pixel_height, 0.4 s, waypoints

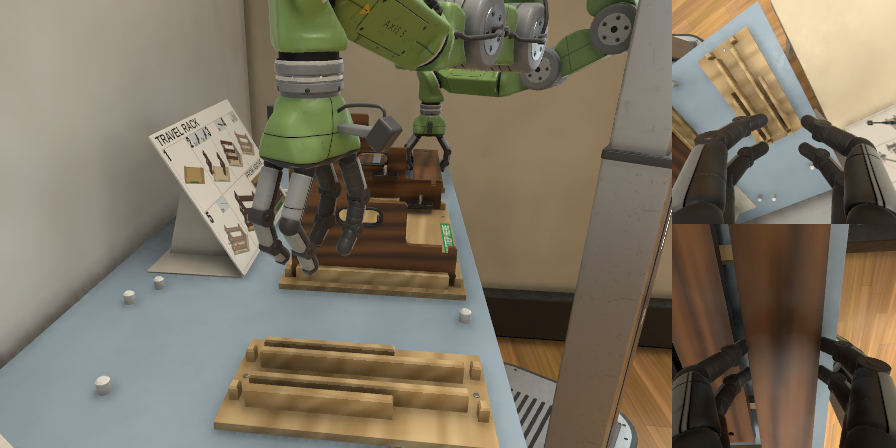R 267 409 1456, 0 100 0, 99 0 -15, 71, tips 18 -44 146, 18 44 146, -18 44 147, -18 -44 146. L -22 213 461, 0 100 0, -62 0 -79, 36, tips 18 26 146, 18 -26 147, -18 -26 147, -18 26 147. Base. Camera 458, 0 38 93, 100 0 0

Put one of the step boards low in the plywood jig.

R435146116500498499485t500526495i500460490m500460490r500540490 L313246245500500500501t500499500i500501500m500500500r500500500 B500500500
